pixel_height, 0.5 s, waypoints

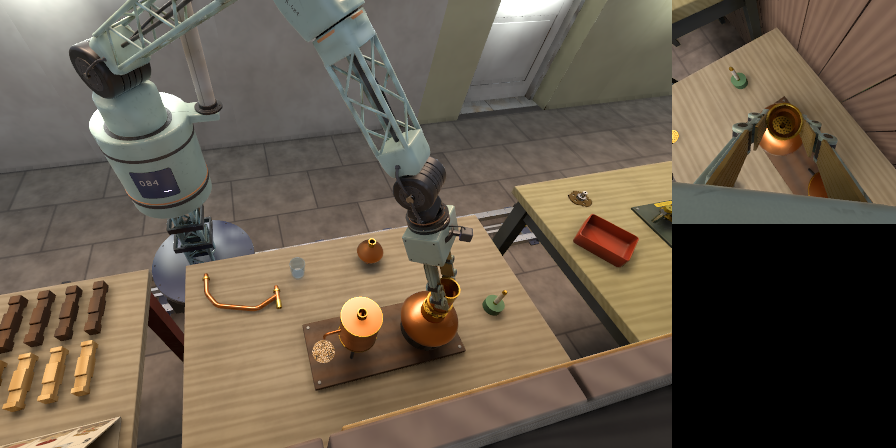R 315 773 418, 38 90 -21, -49 0 -87, 58. Base. Camera 1027, 4 78 63, 100 -5 0

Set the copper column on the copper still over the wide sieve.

R443290250500500499495 B500500500
